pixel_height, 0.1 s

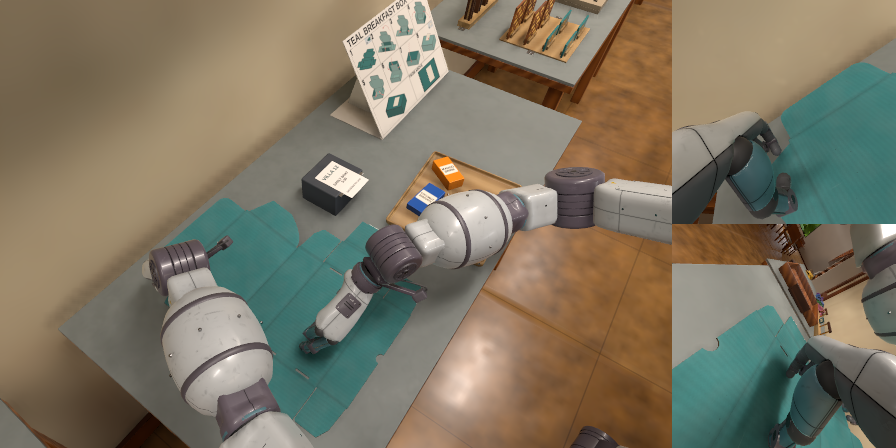R -25 922 445, -38 89 25, -58 -2 -81, 57, tips 15 4 153, 19 110 155, 8 54 91. L -328 899 510, 5 100 -4, 81 -6 -59, 18, tips 25 -35 132, 24 -94 136, 8 -54 89. Base. Camera 942, 1 79 62, 100 -1 0

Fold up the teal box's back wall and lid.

R320330000500499498499t506501501i502501500m500500501 L183290069497500495482t500495499i503518494m501500496 B500500500
